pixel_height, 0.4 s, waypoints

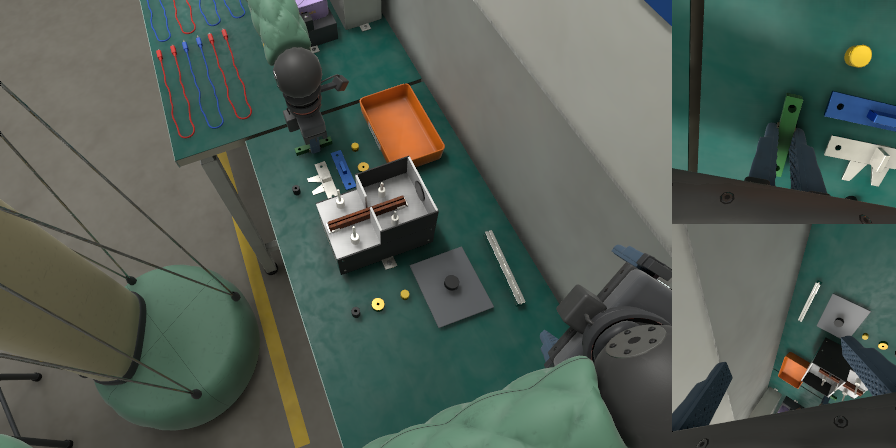R 223 506 161, 18 80 57, -58 56 -60, 110. L -128 822 634, 0 100 0, 33 0 -95, 13. Base. Camera 836, -8 88 46, 100 10 0

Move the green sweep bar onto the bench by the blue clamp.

R586299330500500500500 L312143015500500500515 B500500500
